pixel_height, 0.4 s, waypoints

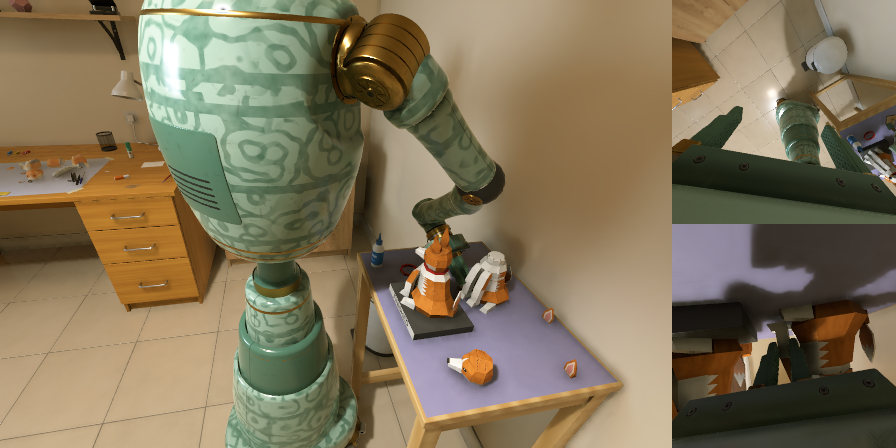R 355 558 632, 35 49 -79, 90 6 44, 15. L -73 241 1144, 0 100 0, 81 0 -58, 110. Base. Camera 606, 1 53 85, 100 -3 0

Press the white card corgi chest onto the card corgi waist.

R463280044500500500515 L312108365 B500500500
